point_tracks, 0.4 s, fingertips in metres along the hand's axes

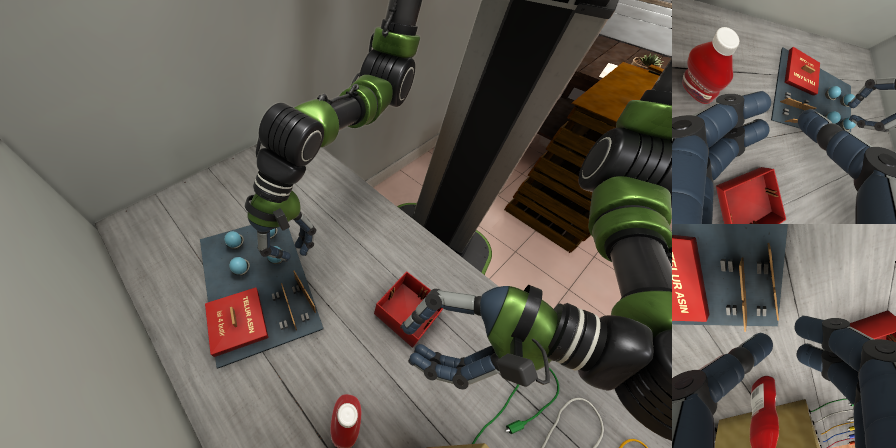R -85 51 605, 18 68 71, 85 -48 23, 16, tips 0 -17 146, 12 16 146, -12 16 146. L 106 149 394, -78 33 53, -35 -93 6, 20, tips 0 19 145, 12 -18 147, -12 -18 147. Base. Camera 702, 0 -60 -80
0: (271.7, 205.3, 0.519)
1: (283.7, 253.7, 0.601)
2: (299.9, 244.5, 0.609)
3 thumb: (0.000, -0.017, 0.146)
4 index: (0.012, 0.016, 0.146)
5 middle: (-0.012, 0.016, 0.146)
10: (521.5, 325.8, 0.330)
11: (412.3, 324.9, 0.395)
12: (423.8, 354.8, 0.392)
13 thumb: (0.000, 0.019, 0.145)
14 index: (0.012, -0.018, 0.147)
15 middle: (-0.012, -0.018, 0.147)
base: (0.000, 0.000, 0.000)

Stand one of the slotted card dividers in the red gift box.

0: (275.4, 221.0, 0.553)
1: (286.2, 264.8, 0.635)
2: (301.8, 255.8, 0.643)
4 index: (0.012, 0.017, 0.146)
5 middle: (-0.012, 0.017, 0.146)
10: (504.3, 337.7, 0.364)
11: (406.4, 334.9, 0.429)
12: (416.9, 362.6, 0.427)
